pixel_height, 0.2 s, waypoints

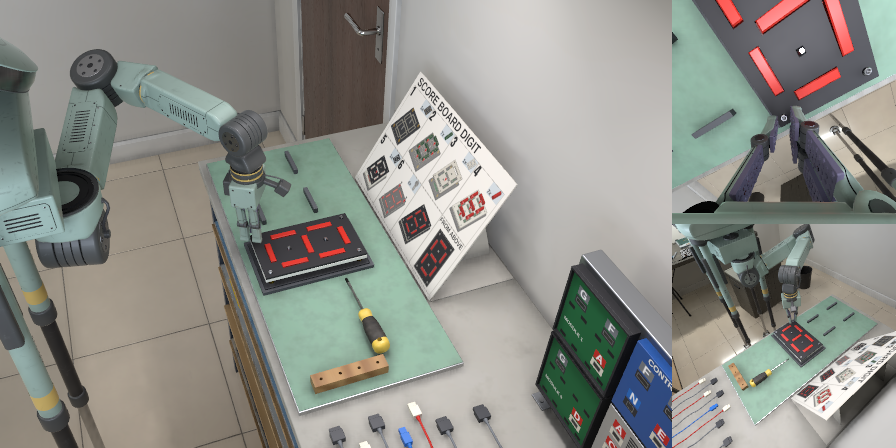R -171 1045 1132, 0 100 0, -19 0 -98, 15. Base. Camera 1115, 0 67 74, 100 0 0

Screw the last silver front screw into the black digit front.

R252230069500439500500 B500500500
